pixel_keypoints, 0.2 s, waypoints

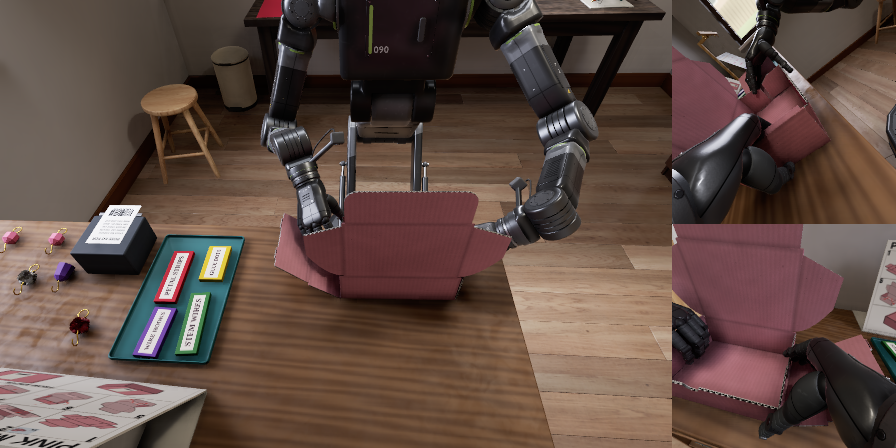R 18 30 808, 57 67 47, -14 65 -75, 96, tips 15 -12 123, 22 104 125, 3 106 125, -13 107 121, -27 102 103. L 238 83 802, -17 65 74, 98 15 9, 12, tips 15 -35 122, 22 -62 124, 4 -62 124, -12 -63 121, -29 -67 110. Base. Camera 1454, -4 -67 -74

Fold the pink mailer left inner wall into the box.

R474461501510493501505549502t500500500i492504498m508488502r500499500l500502499 L635499492620557495599551492t500510502i500493501m500493501r500493501l501493500 B500500500
